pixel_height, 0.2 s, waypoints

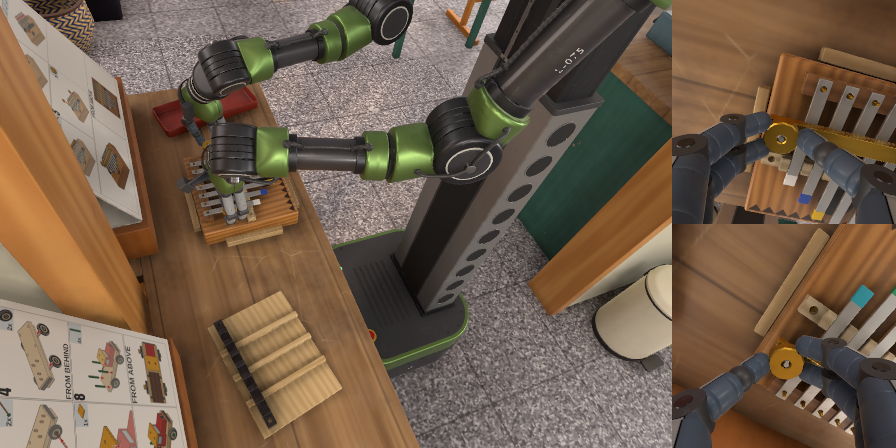R -197 724 716, 1 100 0, 87 -1 -49, 19, tips 0 -18 145, 12 17 146, -12 18 147. L -127 723 542, 1 100 0, -51 1 86, 19, tips 0 18 145, 12 -18 147, -12 -18 147. Base. Camera 808, 10 81 58, 99 -12 0

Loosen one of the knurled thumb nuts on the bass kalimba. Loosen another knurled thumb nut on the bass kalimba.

R207143084499438501485t500512496i500491497m500491497 L228207085500439501485t500487495i500509497m500511496 B500500500
